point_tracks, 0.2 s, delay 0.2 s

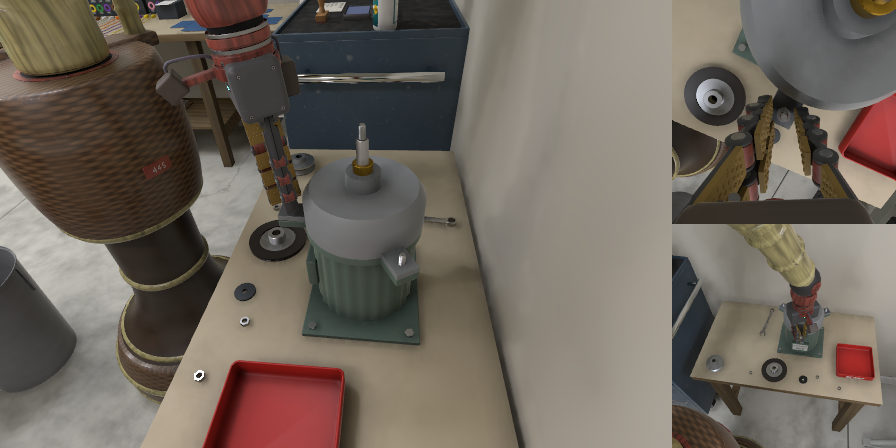R -68 -41 484, 15 75 64, 38 56 -74, 20. Camera 1191, -6 -75 -66
0: (259.2, 106.8, 0.407)
1: (280.6, 185.2, 0.499)
2: (288.9, 200.1, 0.470)

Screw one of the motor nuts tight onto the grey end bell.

0: (256.4, 104.7, 0.406)
1: (268.7, 190.4, 0.489)
2: (296.3, 191.3, 0.477)
